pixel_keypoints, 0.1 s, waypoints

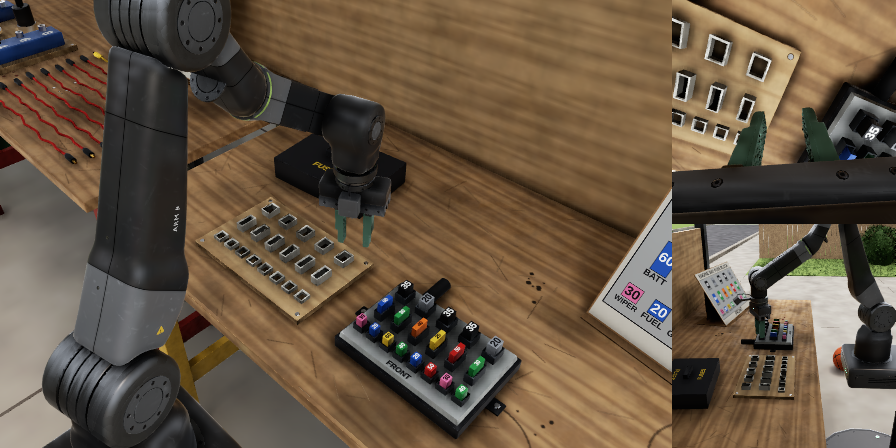R 32 22 1037, 1 77 64, 96 18 -22, 34. Base. Camera 795, -1 -77 -64

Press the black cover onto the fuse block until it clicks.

R513387572498470560526467574 B500500500
